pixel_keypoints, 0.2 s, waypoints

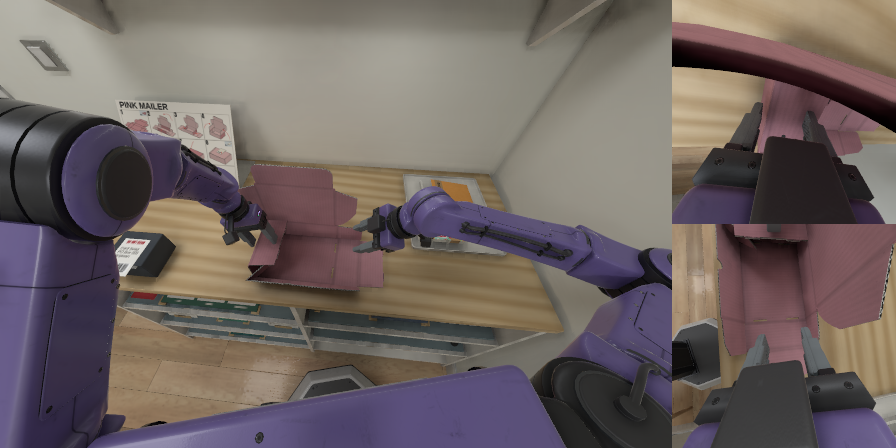R 61 38 582, -57 29 77, 5 -92 38, 47. L -211 45 656, 25 60 76, 97 -13 -21, 59. Base. Head -8 52. Camera 1448, 0 -62 -79

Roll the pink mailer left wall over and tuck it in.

R538519462509560479510516485 L402483505438520506415524503 B500500500
